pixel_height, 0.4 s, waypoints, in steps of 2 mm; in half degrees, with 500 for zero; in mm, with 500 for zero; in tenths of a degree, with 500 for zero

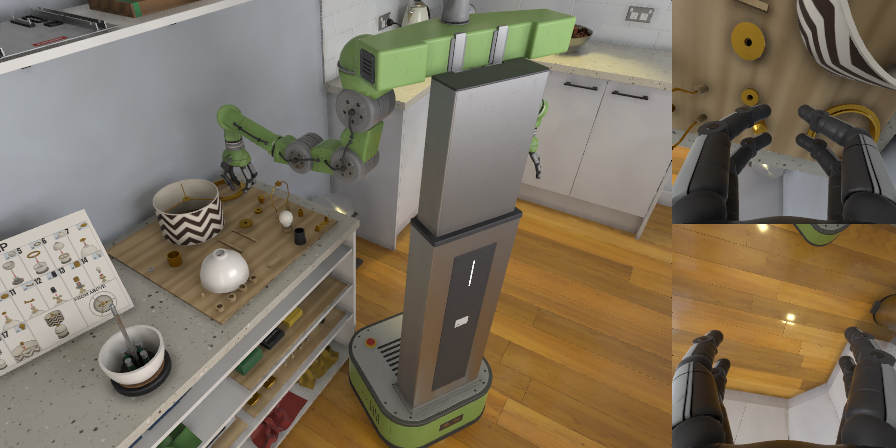R 667 929 1521, 0 100 0, -94 0 34, 126, tips 18 -74 147, 18 74 147, -18 74 147, -18 -74 147. L -354 870 1364, -1 100 -1, -94 -1 33, 28, tips 19 22 146, 18 -22 147, -18 -22 147, -18 22 147. Base. Camera 1734, -2 61 79, 100 3 0

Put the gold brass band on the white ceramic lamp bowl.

R517169403i500500500m500500500r500500500 L237185404500511499499t500500500i500500500m500500500r500500500 B500500500
